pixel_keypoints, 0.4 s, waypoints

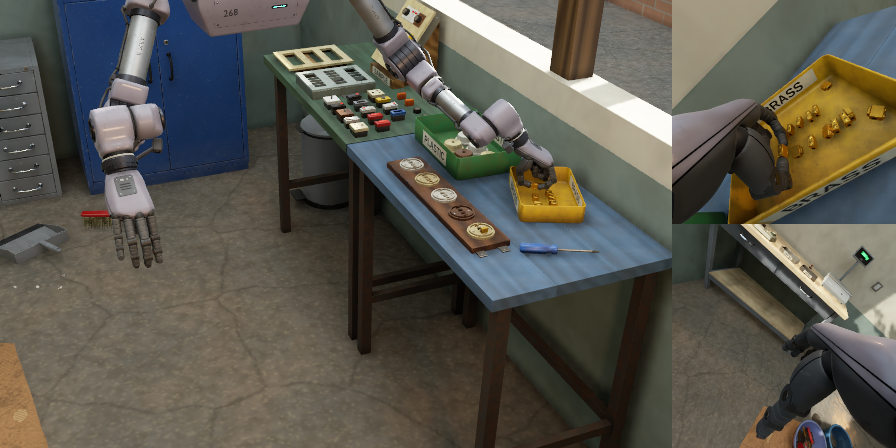R -355 36 1570, 0 86 50, 42 46 -78, 96, tips 15 -12 123, 26 105 124, 5 106 125, -16 106 122, -40 102 103. L 521 -92 2213, 0 86 50, -100 -2 4, 6, tips 12 -31 108, 22 -59 109, 5 -45 63, -12 -43 55, -28 -40 50. Base. Camera 1820, 0 -86 -50

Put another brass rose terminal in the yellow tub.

R302442500 L700362480688426480701425481t503506500i501492500m500502507r500503507l501502506 B500500500
